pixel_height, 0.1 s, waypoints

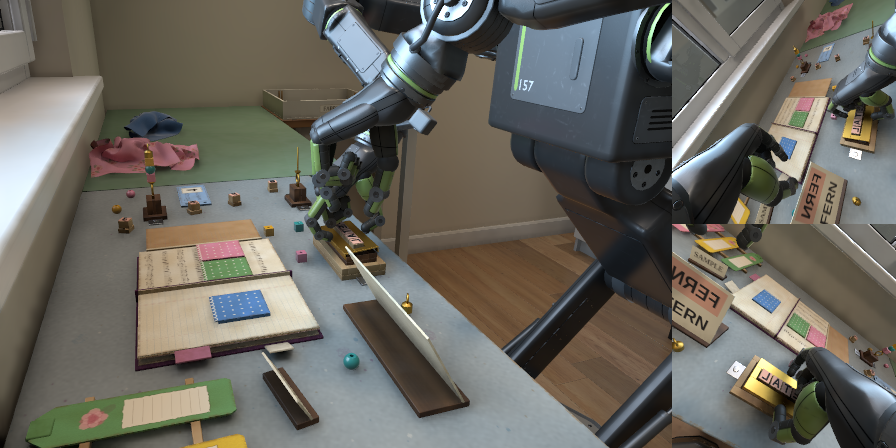R 27 298 709, 13 99 -3, -93 11 -34, 28, tips 15 19 107, 16 79 108, 7 45 62, -11 43 56, -22 42 51. L 22 181 531, 1 100 1, 94 -1 -35, 14, tips 15 -26 125, 15 -68 125, 6 -43 74, -10 -40 66, -22 -39 60. Base. Camera 330, 1 36 93, 100 -2 0

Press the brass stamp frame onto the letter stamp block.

R349239030496500511486t500514494i502483495m500500500r500500500l501499500 L352201149500500500501t500501500i500500500m500500500l501500500 B501500500
